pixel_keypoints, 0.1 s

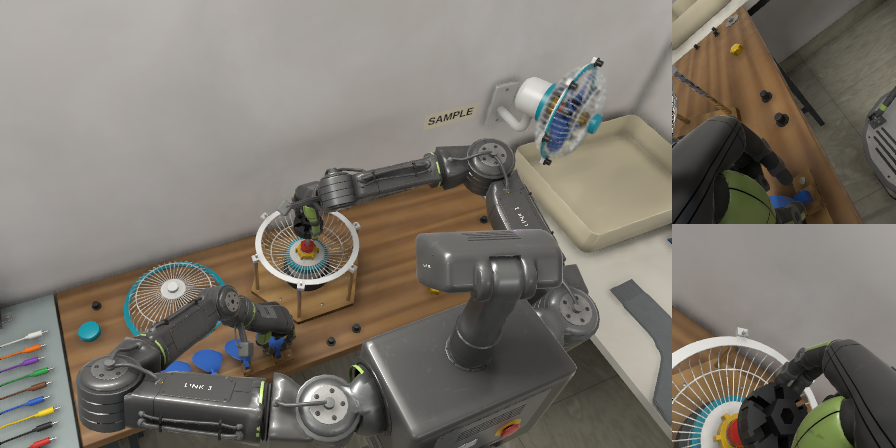R -63 -4 1347, -6 65 76, -40 -71 58, 59, tips 15 8 124, 24 82 125, 6 82 125, -10 42 56, -22 42 51. L -127 266 1307, -3 69 72, -91 28 -30, 7, tips 15 -31 124, 16 -62 125, 7 -43 74, -10 -40 66, -22 -39 60. Base. Camera 1222, 6 -65 -76

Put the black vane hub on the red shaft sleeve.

R472440501477511504466480497t501527496i498486498m500488498r500500500l501500501 L438633500436684501446679499t500500500i500500500m500500500r500500500l500500500
